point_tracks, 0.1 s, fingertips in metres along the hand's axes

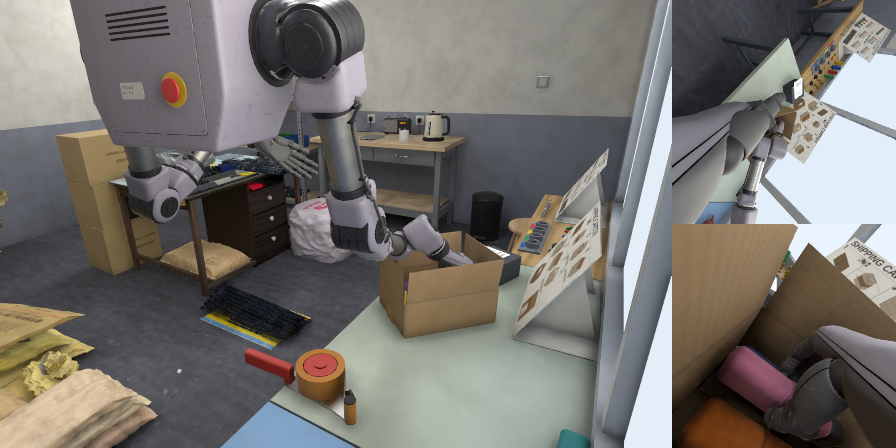R 336 178 1149, 10 93 36, 96 -18 21, 27, tips 15 22 125, 22 64 124, 5 64 124, -12 65 121, -32 65 109. L -92 -234 1141, 82 -11 -56, -46 -71 -54, 29, tips 55 -104 74, 30 -143 97, 5 -153 102, -20 -147 95, -44 -122 85. Base. Camera 646, -3 -94 -35
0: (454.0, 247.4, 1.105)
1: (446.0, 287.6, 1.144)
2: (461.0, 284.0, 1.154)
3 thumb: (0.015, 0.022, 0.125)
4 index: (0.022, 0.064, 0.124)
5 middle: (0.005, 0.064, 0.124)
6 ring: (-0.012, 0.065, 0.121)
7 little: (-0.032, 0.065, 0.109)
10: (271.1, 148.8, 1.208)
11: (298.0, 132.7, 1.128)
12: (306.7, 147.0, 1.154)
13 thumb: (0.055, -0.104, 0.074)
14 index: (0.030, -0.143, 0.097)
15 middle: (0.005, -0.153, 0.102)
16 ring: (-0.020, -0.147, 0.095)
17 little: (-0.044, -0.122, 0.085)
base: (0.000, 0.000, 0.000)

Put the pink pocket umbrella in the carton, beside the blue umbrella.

0: (452.9, 254.1, 1.110)
1: (446.9, 293.4, 1.149)
2: (457.2, 291.0, 1.156)
3 thumb: (0.016, 0.037, 0.122)
4 index: (0.021, 0.059, 0.123)
5 middle: (0.005, 0.063, 0.124)
6 ring: (-0.013, 0.065, 0.121)
10: (270.9, 148.9, 1.208)
11: (297.8, 132.9, 1.128)
12: (306.5, 147.0, 1.154)
13 thumb: (0.056, -0.105, 0.074)
14 index: (0.030, -0.144, 0.097)
